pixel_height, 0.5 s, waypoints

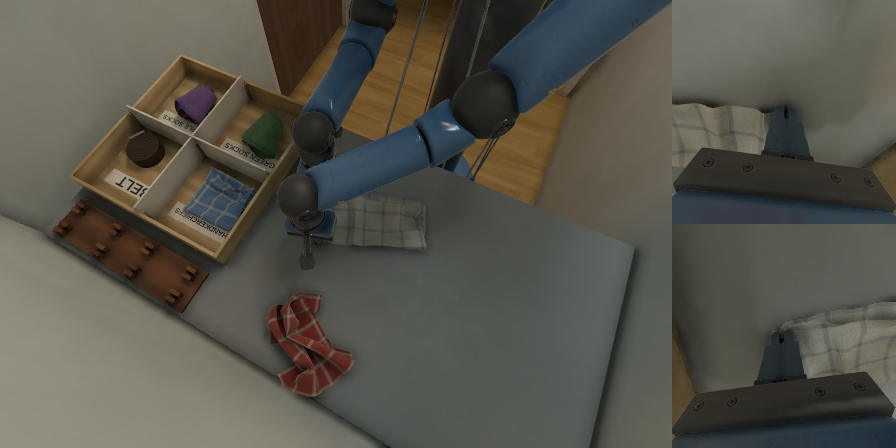R -52 717 364, 5 100 -5, 98 -6 -18, 3. L -73 718 256, 4 100 4, -98 3 19, 3. Base. Camera 731, -4 93 37, 100 4 0

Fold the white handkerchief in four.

R326195012499500499497 L318236019500500500497 B500500500
